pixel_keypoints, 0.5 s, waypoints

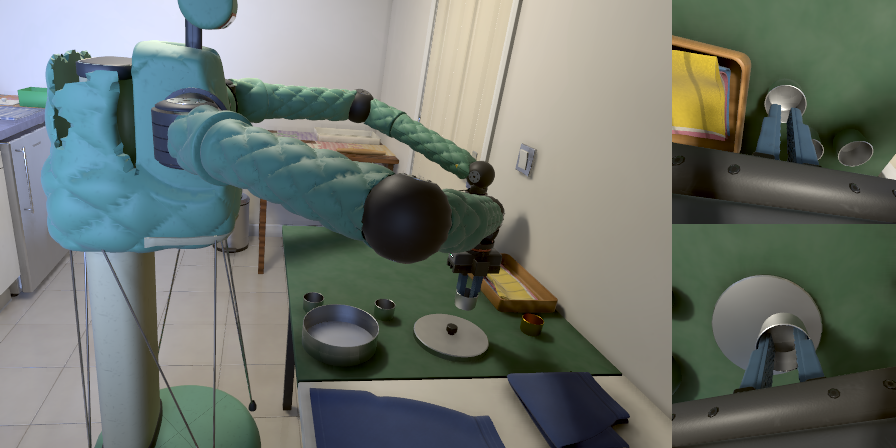R 311 173 1144, -9 93 36, 99 3 15, 22. L 433 39 1584, -9 93 37, -14 -38 92, 9. Base. Camera 646, 9 -93 -36

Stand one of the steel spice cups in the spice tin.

R595537481577607481597608482 L637465500627512503631520497 B500500500
